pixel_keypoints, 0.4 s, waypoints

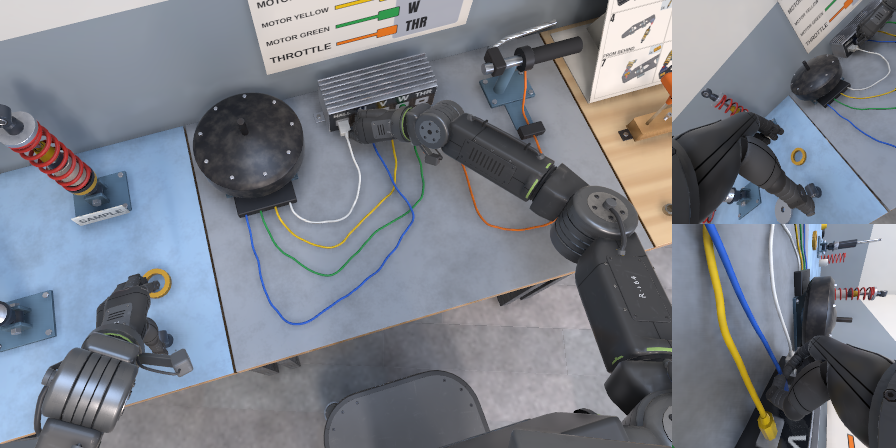R 59 -203 998, -19 -39 90, -95 29 -7, 0, tips 21 32 86, 15 48 91, 5 38 54, -9 35 48, -18 34 44. L -251 133 677, 3 34 94, 28 90 -33, 81, tips 13 10 103, 18 -89 104, 3 -90 105, -11 -90 102, -24 -88 86. Base. Camera 1678, -3 -34 -94

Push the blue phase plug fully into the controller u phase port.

R545378497534355497525359497t496499502i501495498m500500500r500500500l501500500 L283613504327689503316587503 B500500500
